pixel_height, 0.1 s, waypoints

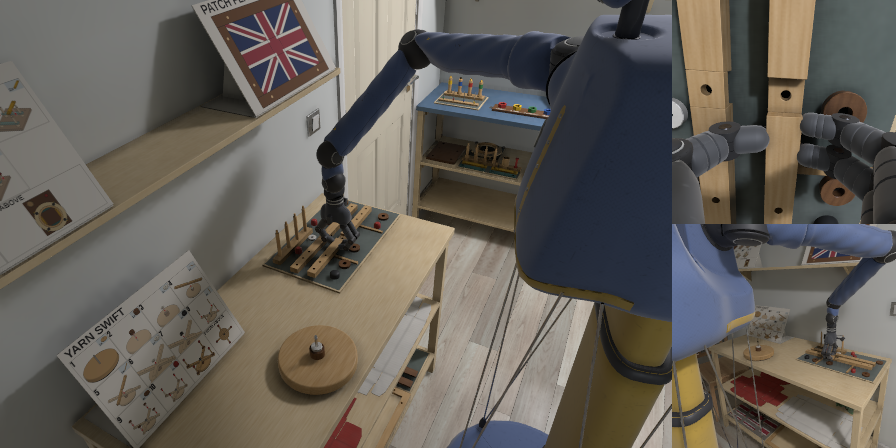R -42 1088 1411, 1 100 0, 88 0 -48, 24, tips 0 -24 157, 15 22 160, -15 22 159. Base. Camera 1112, -2 58 82, 100 4 0

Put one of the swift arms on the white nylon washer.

R336242031500501500486t500514494i500487495m500488495 B500501500
